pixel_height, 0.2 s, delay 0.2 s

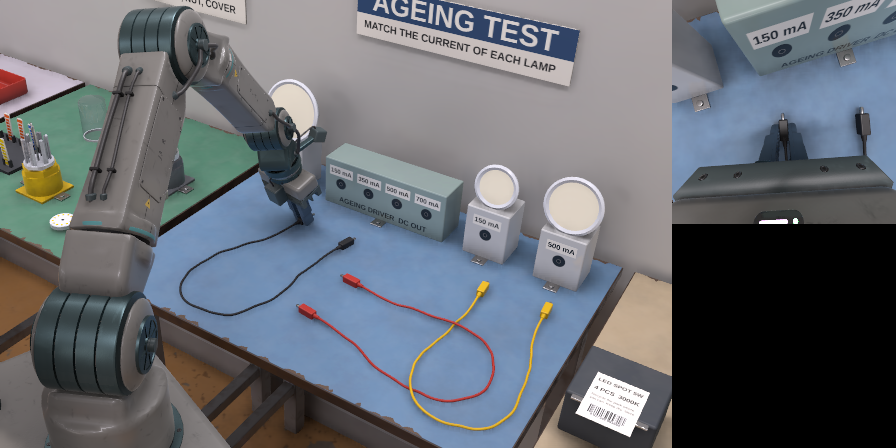R -46 828 1270, 26 94 24, 70 -1 -71, 12. Base. Camera 843, 1 55 83, 100 -2 0

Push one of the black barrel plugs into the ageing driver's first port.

R303203044500496500488 B500500500
